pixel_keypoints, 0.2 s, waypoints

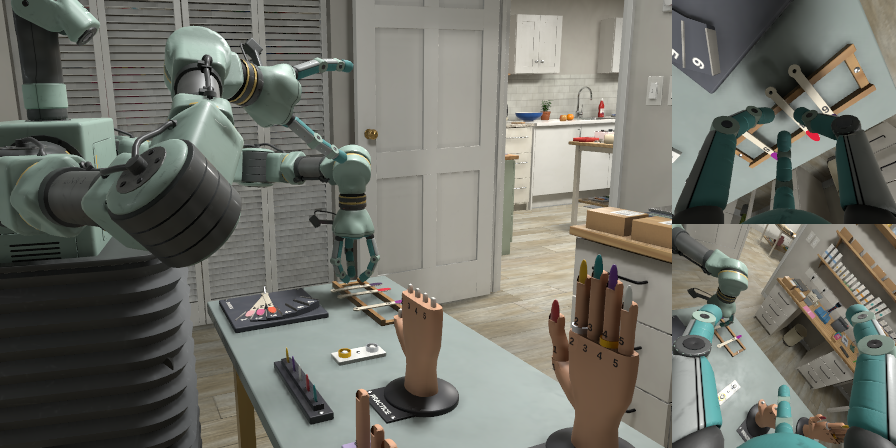R -22 -172 899, 65 12 75, 75 -1 -66, 142, tips 0 -82 147, 71 41 147, -71 41 147. L 39 111 1258, 2 98 22, -17 -21 96, 26, tips 0 21 147, 18 -11 147, -18 -10 147. Base. Camera 1201, -3 -98 -21

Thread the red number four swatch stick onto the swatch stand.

R429303500450346500526324500 L528497506523571508533581505t500500500i500500500m500500500 B500500500
